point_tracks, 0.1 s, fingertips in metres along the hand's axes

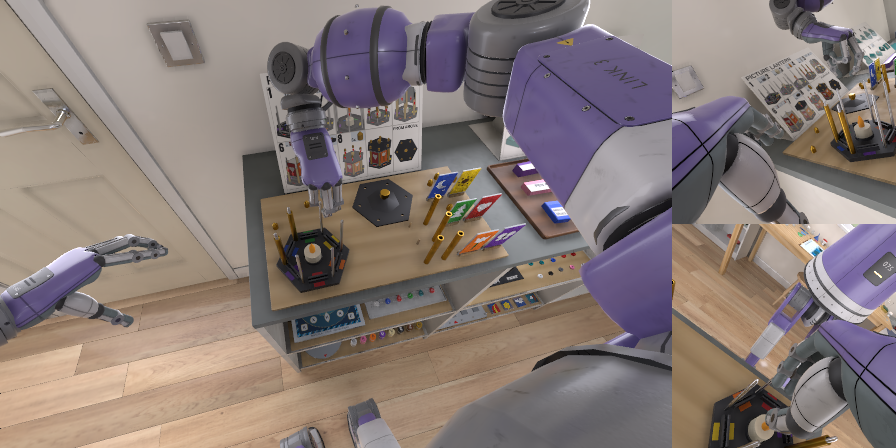R -18 -45 517, -1 59 81, 30 77 -56, 22, tips 15 28 125, 24 65 125, 6 65 125, -10 40 66. L -311 97 430, 38 29 88, -34 93 -16, 96, tips 15 12 123, 21 -106 124, 4 -106 125, -13 -107 122. Base. Head -21 55. Camera 1401, 0 -58 -82
0: (324.7, 149.1, 0.420)
1: (322.8, 192.0, 0.529)
2: (328.9, 207.9, 0.505)
3 thumb: (0.015, 0.028, 0.125)
4 index: (0.024, 0.065, 0.125)
5 middle: (0.006, 0.065, 0.125)
6 ring: (-0.010, 0.040, 0.066)
10: (40.0, 274.5, 0.325)
11: (124.0, 319.3, 0.421)
12: (157.0, 249.6, 0.439)
13 thumb: (0.015, 0.012, 0.123)
14 index: (0.021, -0.106, 0.124)
15 middle: (0.004, -0.106, 0.125)
16 ring: (-0.013, -0.107, 0.122)
base: (0.000, 0.000, 0.000)
head: (-0.359, 0.956)

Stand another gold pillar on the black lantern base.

0: (356.6, 156.5, 0.421)
1: (348.2, 197.9, 0.529)
2: (356.5, 213.8, 0.506)
5 middle: (0.005, 0.066, 0.125)
6 ring: (-0.010, 0.040, 0.065)
10: (39.8, 274.5, 0.325)
11: (123.9, 319.3, 0.421)
12: (156.9, 249.6, 0.439)
